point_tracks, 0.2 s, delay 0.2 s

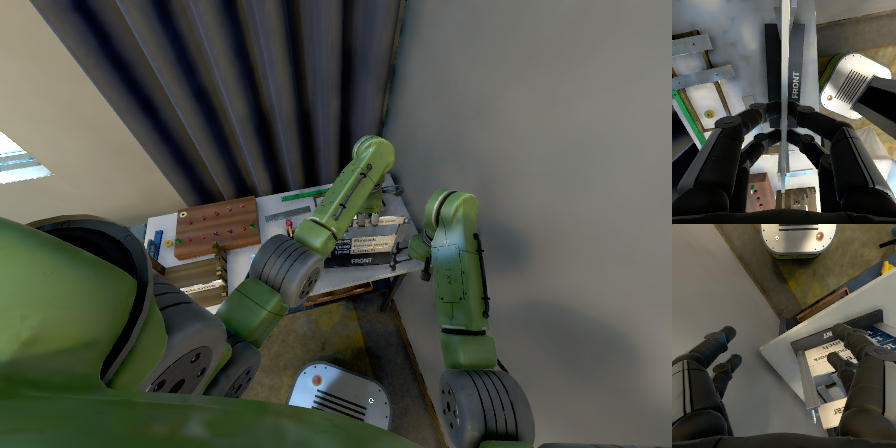R 215 115 714, 0 55 84, -95 -26 17, 104, tips 18 -60 147, 18 60 146, -18 60 146, -18 -60 146. L 87 -13 800, 3 54 84, 5 84 -54, 0, tips 19 8 146, 18 -8 146, -18 -8 146, -18 8 146. Base. Camera 894, 0 -54 -84
0: (429.7, 244.7, 0.613)
1: (440.2, 273.2, 0.703)
2: (393.2, 260.0, 0.724)
3: (0.018, -0.060, 0.147)
4: (0.018, 0.060, 0.146)
5: (-0.018, 0.060, 0.146)
6: (-0.018, -0.060, 0.146)
10: (367.6, 193.0, 0.699)
11: (364.9, 221.5, 0.795)
12: (364.2, 215.9, 0.806)
13: (0.019, 0.008, 0.146)
14: (0.018, -0.008, 0.146)
15: (-0.018, -0.008, 0.146)
16: (-0.018, 0.008, 0.146)
base: (0.000, 0.000, 0.000)

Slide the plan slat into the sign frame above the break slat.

0: (429.8, 244.7, 0.614)
1: (440.4, 273.2, 0.704)
2: (393.2, 259.9, 0.725)
10: (368.8, 195.0, 0.707)
11: (365.3, 223.1, 0.802)
12: (364.5, 217.5, 0.813)
13: (0.019, -0.007, 0.138)
14: (0.018, 0.013, 0.134)
15: (-0.018, 0.014, 0.135)
16: (-0.018, -0.012, 0.135)
